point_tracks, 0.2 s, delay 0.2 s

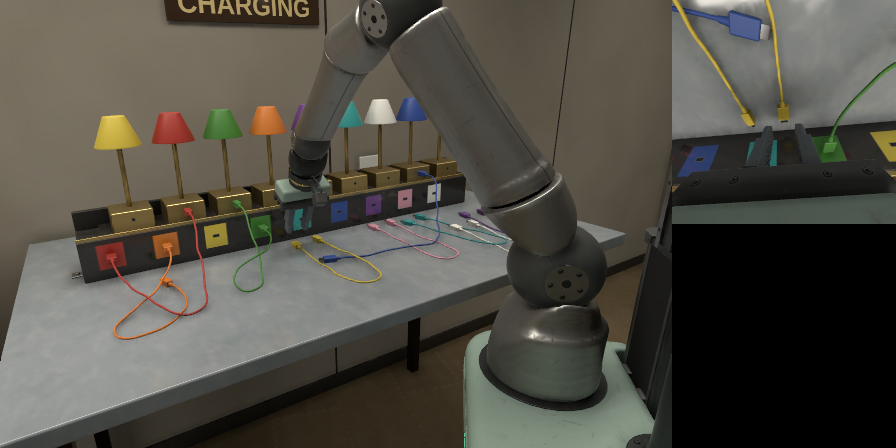R -89 3 1007, -18 75 64, -87 18 -46, 29. Base. Camera 377, -3 -95 -32
0: (302.8, 181.7, 0.930)
1: (305.5, 222.4, 1.018)
2: (285.9, 226.3, 0.995)
base: (0.000, 0.000, 0.000)

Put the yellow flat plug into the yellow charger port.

0: (302.7, 194.6, 0.939)
1: (305.7, 233.9, 1.027)
2: (286.1, 237.9, 1.005)
